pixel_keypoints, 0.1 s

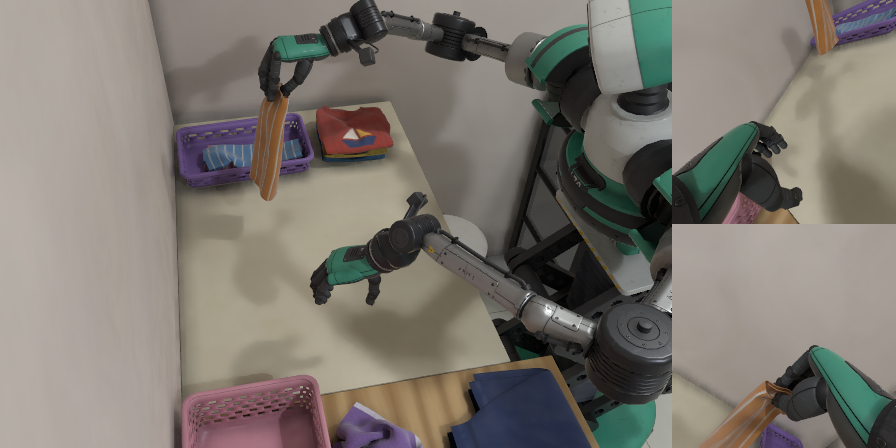R -121 -245 1211, -49 70 52, -84 -23 -49, 0, tips 16 34 125, 24 47 124, 3 48 126, -13 47 122, -28 49 110. L 23 120 1125, 0 72 70, 95 23 -23, 60, tips 15 -9 124, 21 -85 125, 4 -84 126, -12 -85 122, -27 -87 109. Base. Camera 1772, 0 -72 -69

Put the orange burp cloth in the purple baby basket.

R460213515435294514426289514t501525491i495489495m502493496r500501500l500500500 L513530500533609501491593499t500500500i500499500m500500500r500500500l499500501
